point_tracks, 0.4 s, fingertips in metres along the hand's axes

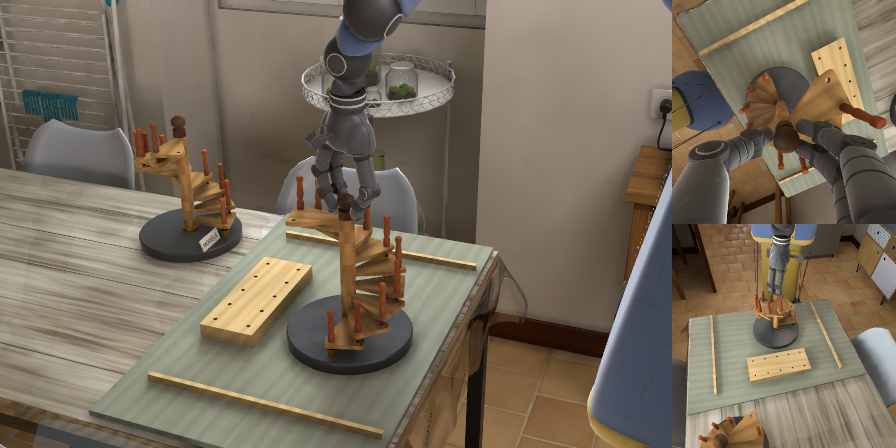R 20 -37 1565, 0 86 51, -62 -40 68, 26, tips 0 -25 177, 15 24 178, -15 24 178. Base. Camera 1735, -3 -89 -46
0: (346.7, 138.8, 1.503)
1: (355.0, 207.0, 1.549)
2: (338.2, 196.6, 1.580)
3 thumb: (0.000, -0.025, 0.177)
4 index: (0.015, 0.024, 0.178)
5 middle: (-0.015, 0.024, 0.178)
base: (0.000, 0.000, 0.000)

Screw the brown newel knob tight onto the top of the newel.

0: (346.7, 138.9, 1.502)
1: (353.6, 206.2, 1.551)
2: (339.6, 197.5, 1.577)
3 thumb: (0.000, -0.020, 0.177)
4 index: (0.015, 0.020, 0.178)
5 middle: (-0.015, 0.019, 0.178)
